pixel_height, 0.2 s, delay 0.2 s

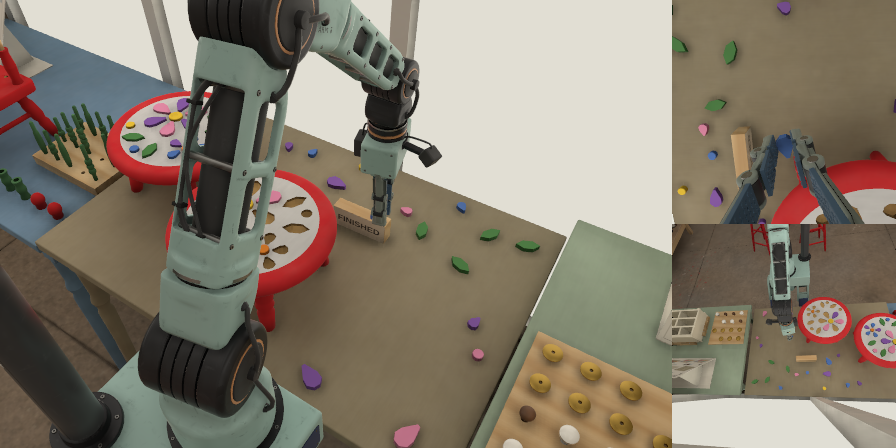R 78 723 716, 1 100 0, -33 1 -94, 19. Base. Camera 917, -1 73 69, 100 1 0

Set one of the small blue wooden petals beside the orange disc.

R339206233499479500481 B500500500
